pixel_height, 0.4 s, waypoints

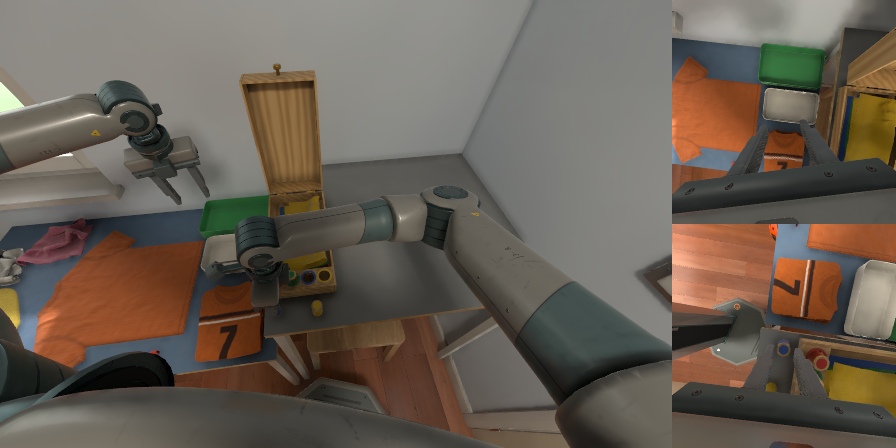R -154 606 229, -10 99 -2, -14 0 99, 37. L -379 480 468, -7 98 16, 92 0 39, 59. Base. Head 10 52. Camera 675, 0 79 61, 100 0 0

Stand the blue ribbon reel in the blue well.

R274306038500500500500 L191194195 B500500500 E499500
